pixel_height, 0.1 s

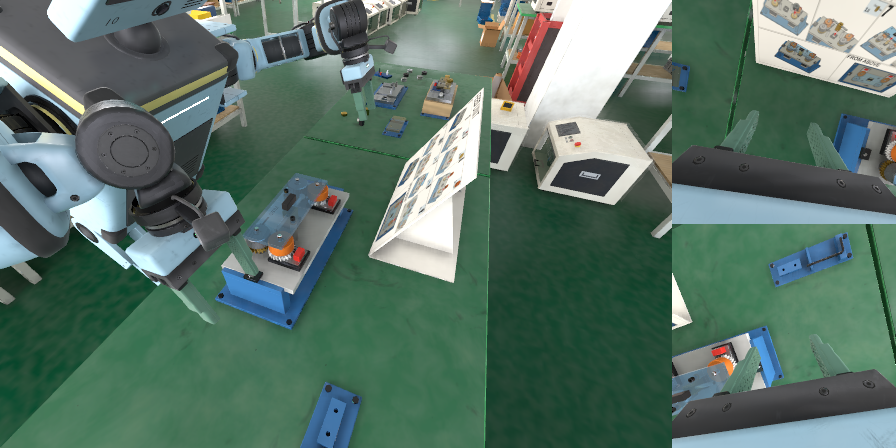R -132 340 226, 26 96 -9, -44 3 -90, 70. L 92 336 795, 29 95 -11, -35 -1 -94, 68. Base. Camera 533, 2 69 72, 100 -2 0

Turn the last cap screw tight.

R217303197495489498500 L366109197500500500500 B500500500
